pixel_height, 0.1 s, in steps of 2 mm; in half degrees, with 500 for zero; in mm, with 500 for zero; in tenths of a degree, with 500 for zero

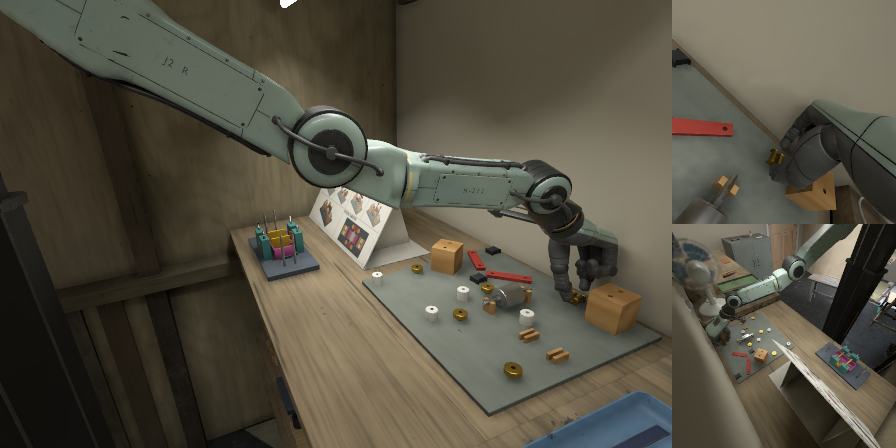R 431 407 632, 11 99 -7, 89 -7 46, 18, tips 20 29 149, 20 81 150, 8 53 89, -13 49 80. Base. Camera 1277, -2 37 93, 100 7 0

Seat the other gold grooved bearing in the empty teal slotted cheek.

R575291430500500500494t500504500i501494500m500500500r500500500 B500500500
